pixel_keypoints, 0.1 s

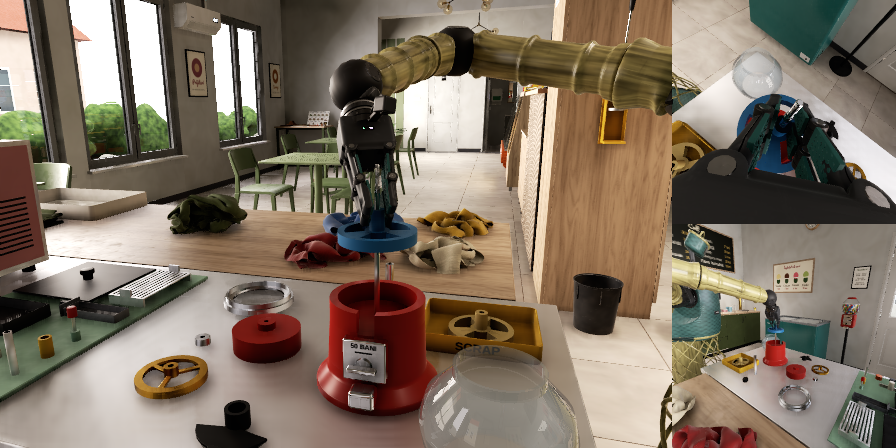R 58 -25 688, 11 86 -50, -99 5 -12, 20. Base. Camera 415, -2 -97 -24

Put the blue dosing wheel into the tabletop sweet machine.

R528376501550474501529476502 B500500500
